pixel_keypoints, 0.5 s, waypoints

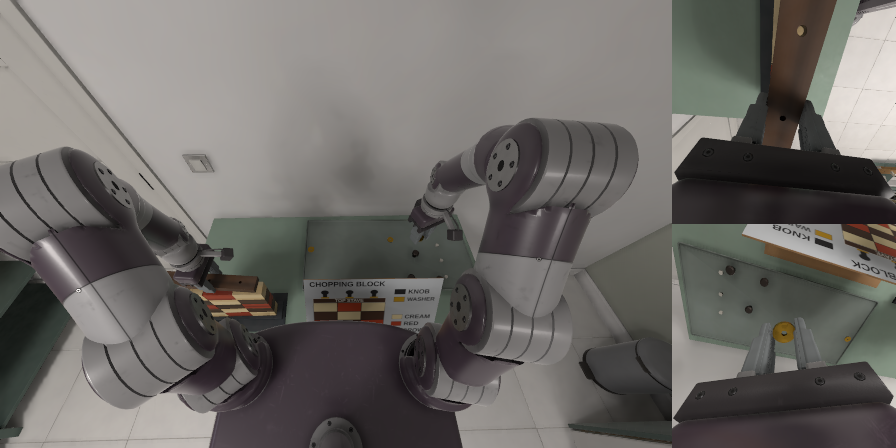R 238 33 686, 0 59 81, -90 36 -26, 27. L -341 157 668, 1 59 81, -7 81 -59, 40. Base. Head 0 54. Camera 947, 0 -58 -81

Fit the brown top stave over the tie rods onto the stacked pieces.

R596476500585515495580518505 L357555508376597513380572503 B500500500 E501500
